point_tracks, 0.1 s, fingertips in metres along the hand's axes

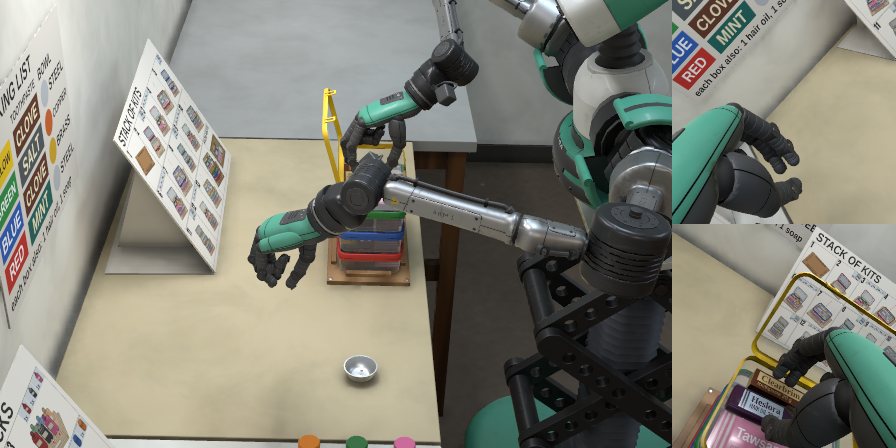R 59 -97 1793, -16 89 42, -99 -15 -7, 36, tips 15 21 124, 24 72 126, 7 72 125, -10 40 66, -22 40 59. L -75 76 1506, -10 81 57, 94 26 -20, 10, tips 15 -34 125, 24 -59 126, 6 -59 125, -9 -40 66, -21 -39 60. Base. Camera 1075, 1 -84 -54
0: (382.9, 97.9, 1.743)
1: (386.4, 167.7, 1.795)
2: (353.6, 162.7, 1.791)
3 thumb: (0.015, 0.021, 0.124)
4 index: (0.024, 0.072, 0.126)
5 middle: (0.007, 0.072, 0.125)
6 ring: (-0.010, 0.040, 0.066)
7 little: (-0.022, 0.040, 0.059)
10: (288.5, 206.5, 1.437)
11: (291.7, 279.3, 1.503)
12: (272.0, 273.6, 1.509)
13 thumb: (0.015, -0.034, 0.125)
14 index: (0.024, -0.059, 0.126)
15 middle: (0.006, -0.059, 0.125)
16 ring: (-0.009, -0.040, 0.066)
17 little: (-0.021, -0.039, 0.060)
base: (0.000, 0.000, 0.000)

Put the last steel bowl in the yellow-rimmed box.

0: (382.9, 98.3, 1.743)
1: (386.5, 168.1, 1.795)
2: (353.6, 163.0, 1.792)
3 thumb: (0.015, 0.022, 0.124)
6 ring: (-0.010, 0.040, 0.065)
7 little: (-0.021, 0.039, 0.060)
10: (288.4, 206.8, 1.437)
11: (291.7, 279.6, 1.503)
12: (271.9, 273.9, 1.509)
14 index: (0.023, -0.060, 0.126)
